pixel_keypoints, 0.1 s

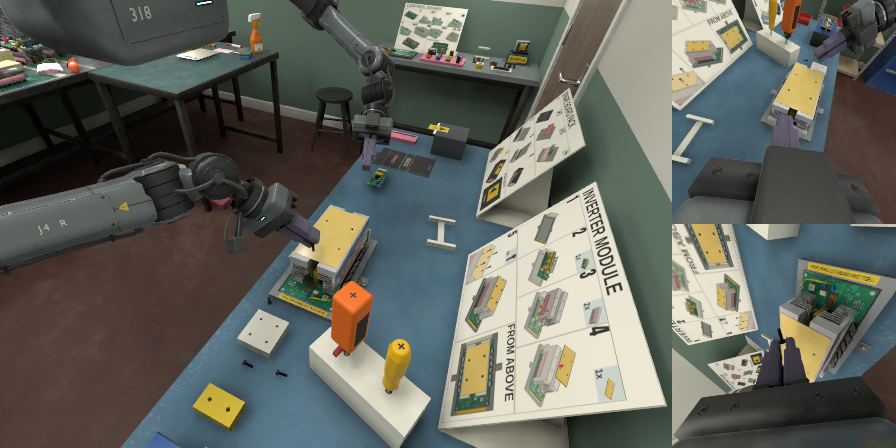R -49 25 633, 70 49 53, -72 43 55, 8. L 74 -144 796, -16 93 -32, -99 -14 10, 0. Base. Camera 584, 4 -76 -65

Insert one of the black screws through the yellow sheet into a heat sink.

R424459525483497507477500511 L536347500525409500536410499 B500500500
